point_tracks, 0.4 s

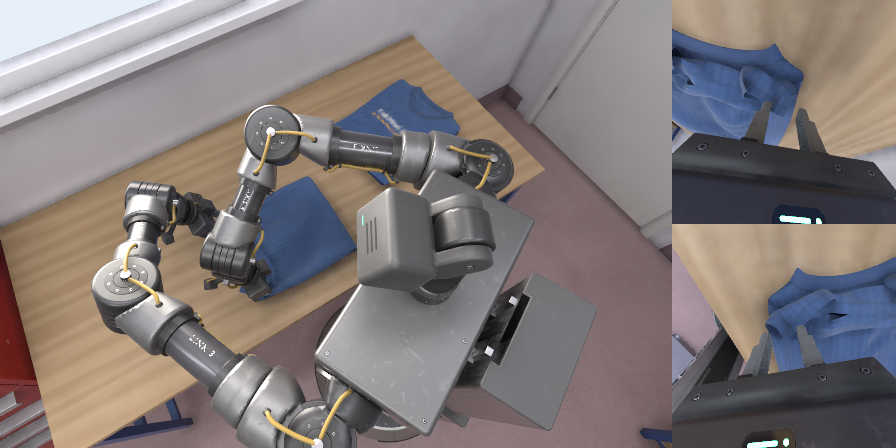R -188 154 979, 11 35 93, -52 -78 36, 36. L -314 -9 1056, 41 15 90, -52 -77 36, 36. Base. Camera 1021, -2 -41 -91
0: (246.4, 271.9, 0.868)
1: (266.7, 292.1, 0.969)
2: (256.8, 274.0, 0.989)
10: (189.1, 212.0, 0.948)
11: (217.6, 212.0, 1.066)
12: (225.9, 227.5, 1.046)
base: (0.000, 0.000, 0.000)

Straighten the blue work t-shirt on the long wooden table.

0: (244.1, 266.8, 0.839)
1: (263.4, 290.4, 0.938)
2: (254.1, 270.1, 0.960)
10: (184.1, 204.2, 0.914)
11: (211.6, 207.8, 1.035)
12: (219.2, 225.2, 1.013)
